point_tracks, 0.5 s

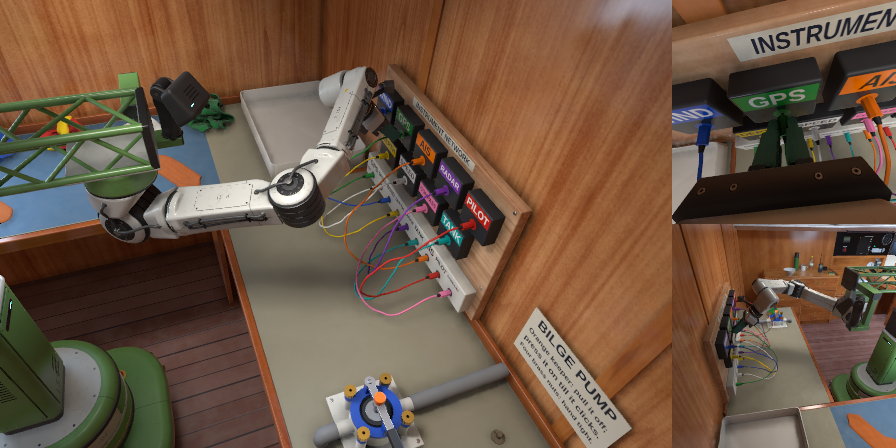R 152 -246 1267, 66 32 69, 35 68 -65, 14. Base. Camera 1865, 5 -70 -71
0: (364.1, 110.4, 1.185)
1: (388.8, 128.4, 1.278)
2: (394.1, 135.3, 1.256)
base: (0.000, 0.000, 0.000)

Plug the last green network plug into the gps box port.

0: (369.4, 109.9, 1.189)
1: (394.9, 129.0, 1.278)
2: (398.1, 133.0, 1.265)
